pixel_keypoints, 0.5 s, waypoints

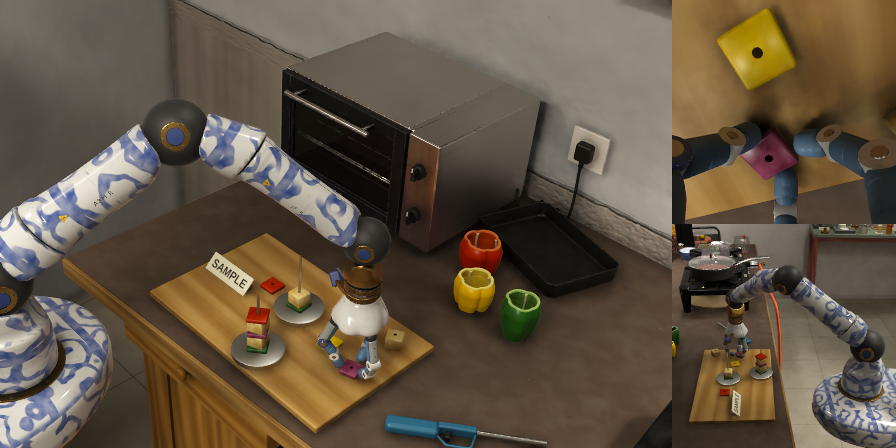R 34 232 1473, -5 82 57, 100 8 -2, 29, tips 0 -27 145, 15 8 143, -19 13 145. Camera 1058, 5 -82 -57

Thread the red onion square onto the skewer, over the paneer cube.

R508544498495627499514630498t500507498i500500500m504492498
